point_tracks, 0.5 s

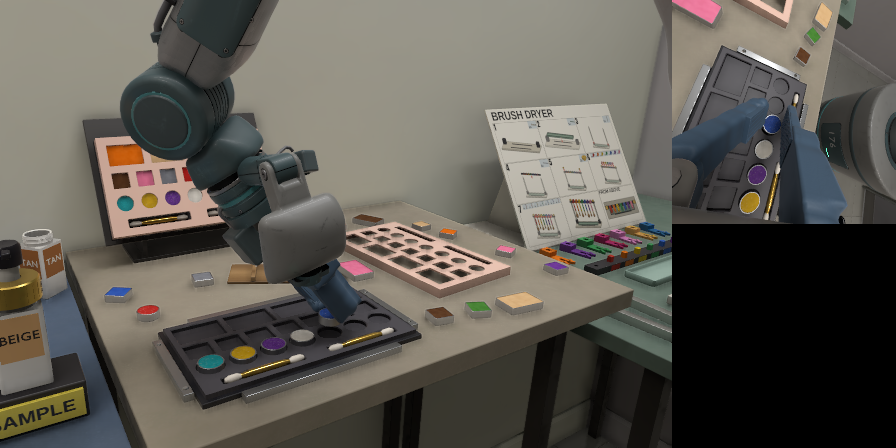R 5 81 558, 55 74 39, 53 5 -84, 21. Base. Camera 291, 2 -95 -31
0: (270.1, 215.0, 0.510)
1: (329.6, 298.4, 0.575)
2: (351.3, 305.4, 0.540)
base: (0.000, 0.000, 0.000)

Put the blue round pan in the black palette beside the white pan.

0: (269.5, 217.7, 0.509)
1: (330.2, 301.9, 0.571)
2: (349.8, 308.4, 0.539)
